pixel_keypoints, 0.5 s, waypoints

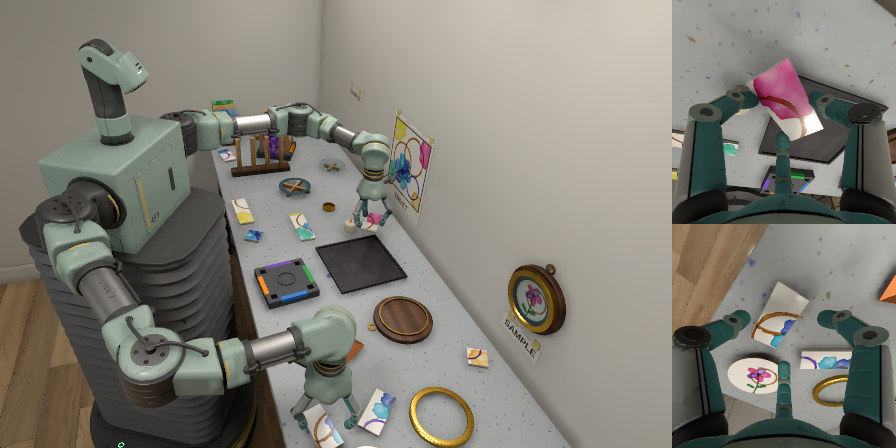R -20 375 880, -6 81 58, 85 -27 46, 84, tips 0 -50 147, 43 25 147, -43 25 147. L 105 -14 1390, -4 84 54, 95 20 -24, 62, tips 0 39 147, 34 -21 146, -32 -21 146. Base. Camera 876, 6 -81 -59

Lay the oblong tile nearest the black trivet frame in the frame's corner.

R492722500465796499511757502t500500500i500500500m500500500 L547478424551539413537522437t500492498i498505499m503506499 B500500500
